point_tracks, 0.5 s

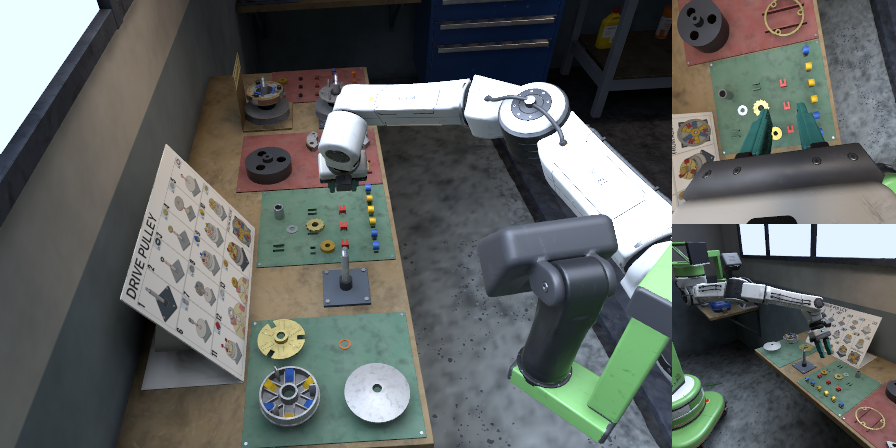R 15 -86 1199, 1 29 96, 100 -6 0, 36. Base. Camera 914, -4 -73 -68
0: (341.8, 161.3, 1.084)
1: (329.0, 184.2, 1.199)
2: (354.7, 182.6, 1.199)
base: (0.000, 0.000, 0.000)

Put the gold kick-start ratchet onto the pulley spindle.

base: (0.040, -0.039, -0.002)
